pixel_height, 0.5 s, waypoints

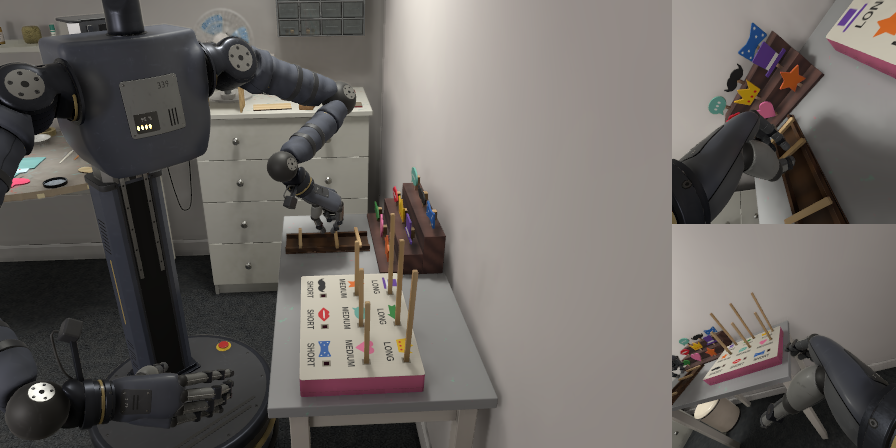R -231 593 642, 30 46 84, 95 -8 -29, 96, tips 15 -12 123, 21 106 124, 4 106 125, -13 107 122, -28 104 102. L -27 651 1232, 0 96 27, -100 1 -4, 3, tips 15 -34 124, 16 -59 125, 7 -44 74, -10 -40 66, -21 -39 60. Base. Camera 719, 0 46 89, 100 1 0

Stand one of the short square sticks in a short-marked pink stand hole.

R193372126 L310225068522501502501t500500500i499500500r500500500l500500500 B500500500
